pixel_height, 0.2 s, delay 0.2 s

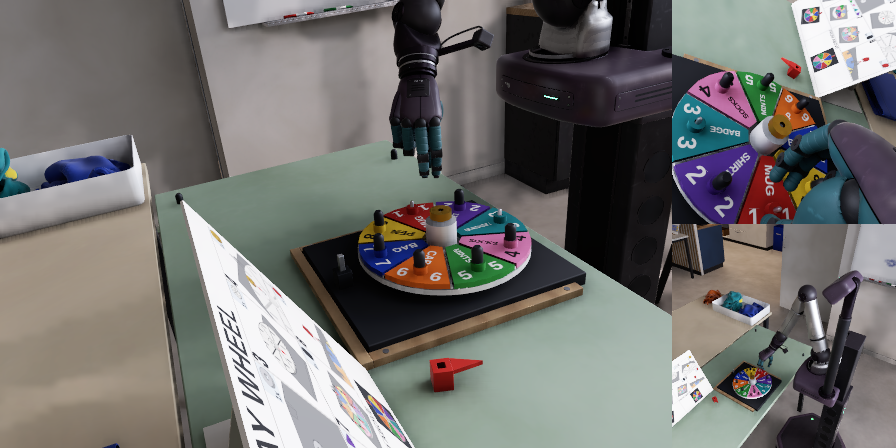R 110 323 815, 0 100 0, -18 -1 -98, 27, tips 15 26 125, 24 67 125, 7 68 125, -10 40 66, -21 39 59. Base. Camera 448, -6 45 89, 99 12 0

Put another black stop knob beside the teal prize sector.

R386153113500542500499t500500500i500500500m500500500r500500500l500500499 B500500500
